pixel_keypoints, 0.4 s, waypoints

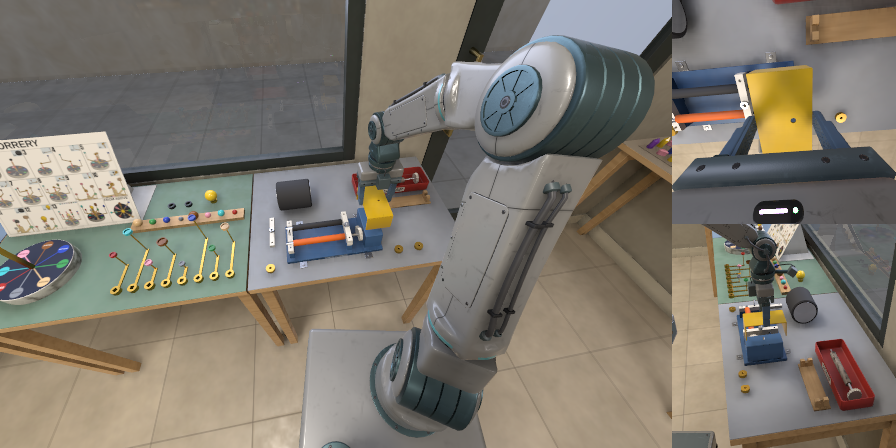R 114 -75 727, -1 62 78, 99 -13 11, 74. Base. Camera 695, 0 -62 -78

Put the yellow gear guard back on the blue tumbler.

R537425525518474523544470521 B500500500
